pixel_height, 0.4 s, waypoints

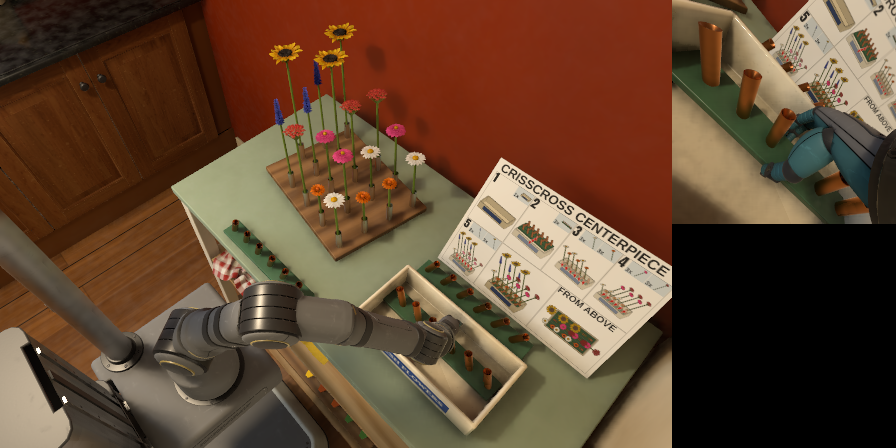R 226 992 391, 0 100 0, 74 0 67, 46, tips 14 11 105, 17 69 105, 3 70 105. Base. Camera 1017, -1 81 58, 100 1 0

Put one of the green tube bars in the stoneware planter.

R438339019499499499487t500499500i500499500m500499500 B500500500
